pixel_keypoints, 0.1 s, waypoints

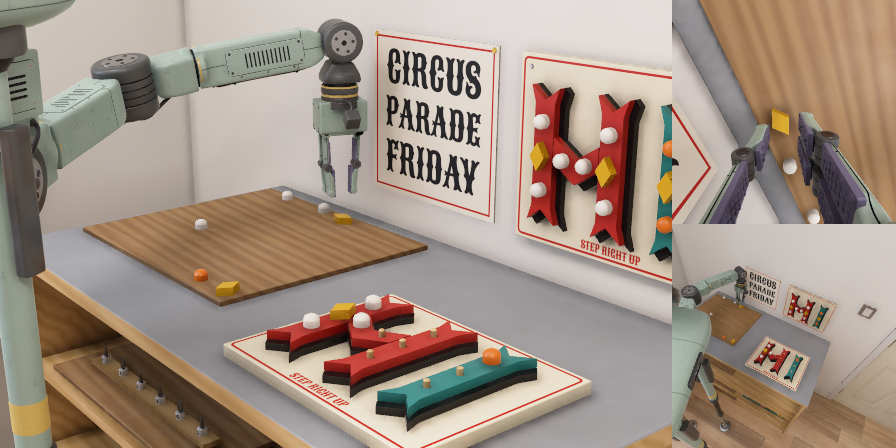R 8 -71 1812, 1 96 29, -96 9 -26, 29. Base. Camera 556, -1 -95 -30

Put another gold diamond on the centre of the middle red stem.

R504349507518448507491451507 B500500500
